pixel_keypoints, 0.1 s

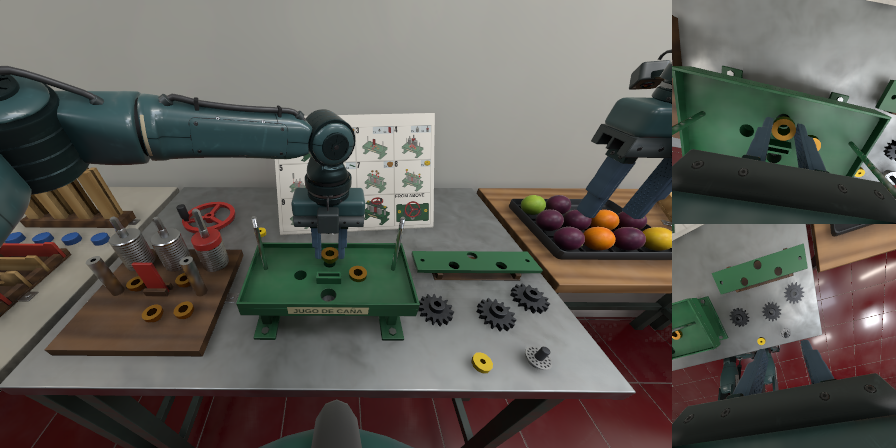R 347 -22 325, 0 79 61, 100 3 -3, 47. L -11 49 478, 0 79 61, 100 0 -1, 31. Base. Head 0 38. Camera 433, 0 -79 -61

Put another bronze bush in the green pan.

R853319499 L492457503499539503487539502 B500500500 E500500
